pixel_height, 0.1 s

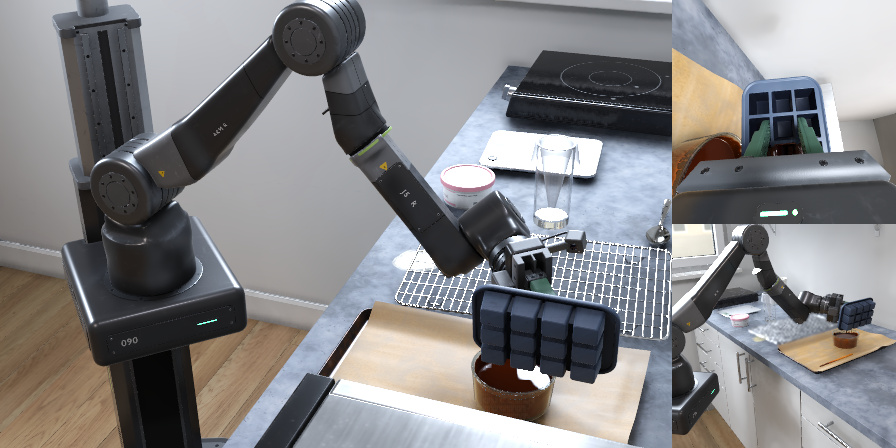R 243 722 1020, 21 15 -97, -7 -98 -17, 38. Camera 855, -2 48 88, 100 4 0

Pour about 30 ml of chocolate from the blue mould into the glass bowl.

R557327135489500505490
